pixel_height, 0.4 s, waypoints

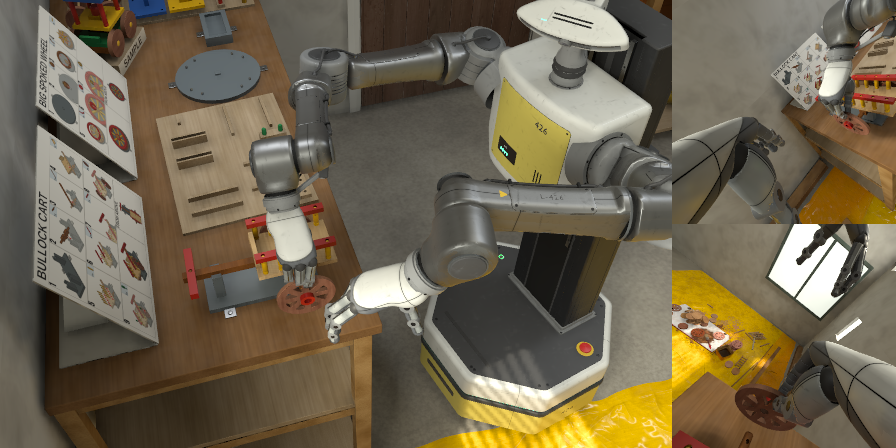R -93 1018 785, -1 100 1, 26 1 -97, 0, tips 17 43 133, 17 60 135, 7 49 68, -11 47 61. L 32 881 591, 0 100 0, 100 0 -5, 104, tips 9 10 133, 25 -112 135, 7 -113 135, -11 -113 131. Base. Camera 1174, -3 74 67, 100 3 0

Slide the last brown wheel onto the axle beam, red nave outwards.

R303278133501500499501t503535481i508464479m500500500r500500500 L377322293 B500500500
